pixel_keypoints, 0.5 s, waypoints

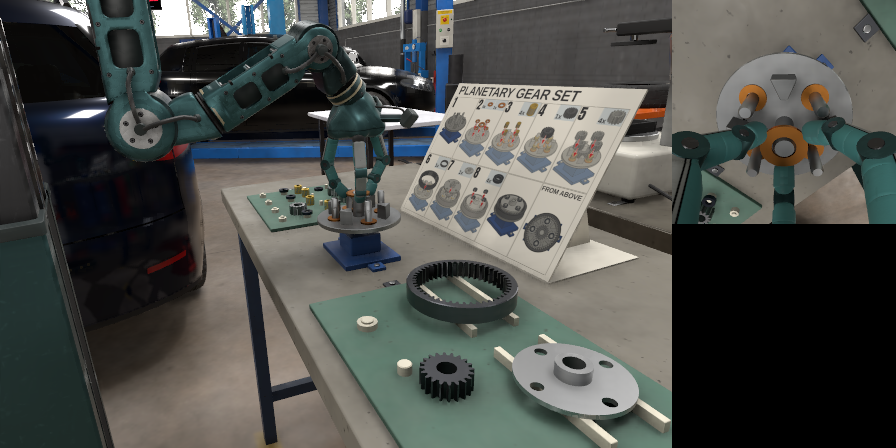R 37 -57 803, 6 94 33, -83 23 -51, 34, tips 0 -24 152, 22 13 152, -22 13 152. Base. Camera 318, -5 -94 -32

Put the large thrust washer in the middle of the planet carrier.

R518341500535443503506454497t500495500i504502500m496502500 B500500500
